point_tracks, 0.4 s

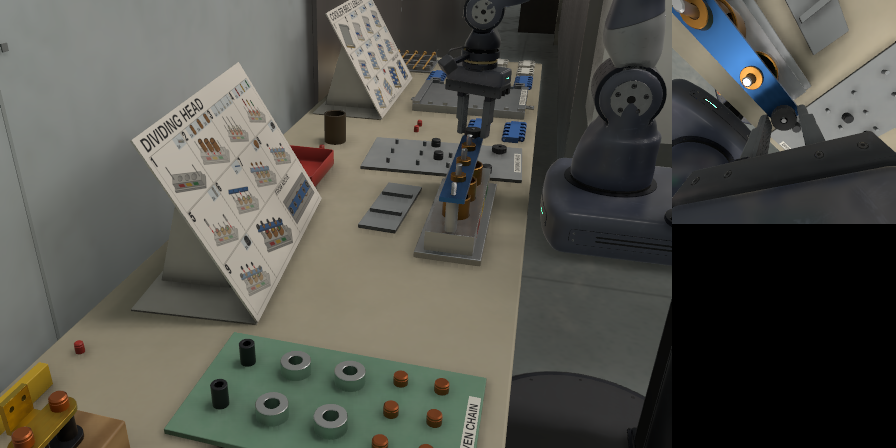R 265 -183 1276, 0 89 45, -80 -27 54, 38. Base. Camera 551, -1 -89 -46
0: (478.4, 65.7, 1.222)
1: (486.3, 130.9, 1.261)
2: (459.0, 125.1, 1.292)
base: (0.000, 0.000, 0.000)

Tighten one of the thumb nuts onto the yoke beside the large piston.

0: (478.2, 65.3, 1.222)
1: (486.6, 126.5, 1.282)
2: (458.5, 128.9, 1.270)
